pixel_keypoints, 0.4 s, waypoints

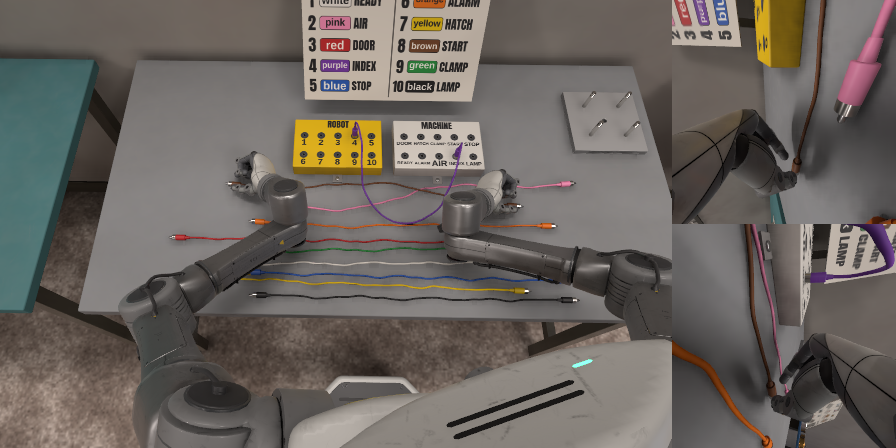R 422 -54 1128, 79 32 52, 11 -91 39, 10, tips 16 32 134, 17 69 136, 7 47 80, -11 43 71. L -240 -107 1151, -79 17 59, -11 91 -40, 10, tips 16 -32 134, 16 -69 136, 7 -47 80, -11 -43 71. Base. Camera 1040, 0 -40 -92

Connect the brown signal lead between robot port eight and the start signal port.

R638444515672475513671463511t500500500i500500500m500500500r500501500 L440422516402448511405429513t500500500i501500500m500500500r500500499 B500500500
